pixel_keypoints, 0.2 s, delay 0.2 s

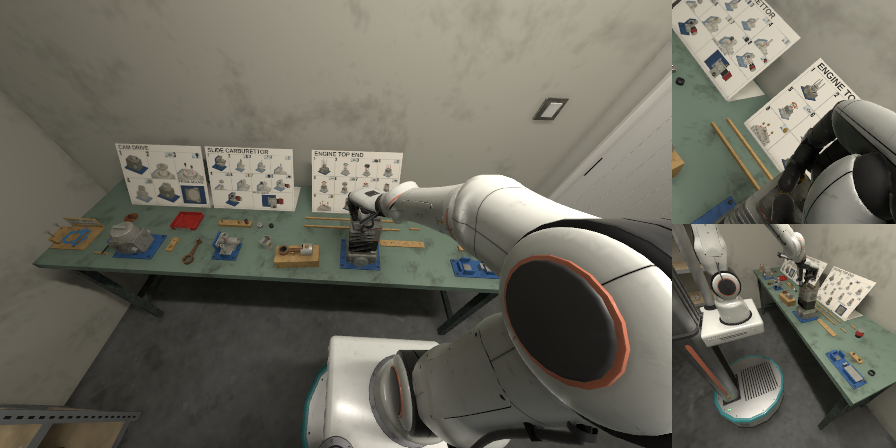R 75 -4 793, -5 55 83, -39 -78 49, 0, tips 24 54 154, 26 79 158, 9 64 89, -14 61 80, -31 59 72. Base. Head 3 49. Camera 1632, 0 -65 -76

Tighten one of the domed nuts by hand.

R525461493522499487518490494t500496500i499503499m500500500r500499500l501500500 B500500500 E501500
